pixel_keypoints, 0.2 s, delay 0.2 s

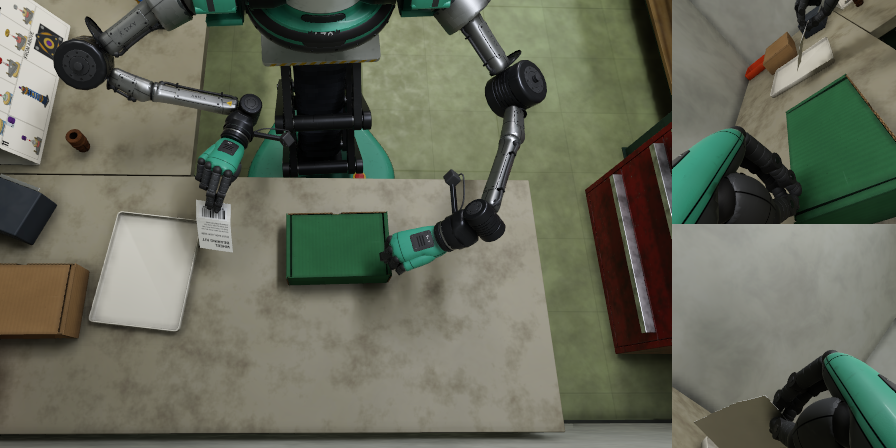R -250 -40 1018, -36 90 23, -4 23 -97, 0, tips 15 42 123, 23 53 125, 6 51 125, -10 43 56, -22 41 51. L 119 65 1027, -22 37 90, 95 -12 28, 0, tips 15 -41 124, 23 -50 125, 6 -49 125, -10 -41 60, -22 -40 55. Base. Camera 1111, 3 -34 -94

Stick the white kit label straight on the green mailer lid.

R441393488425474488423477487t499512495i499494498m499493497r500500500l500500500 L576515500t500497499i500502500m500501499r500500499l500500500
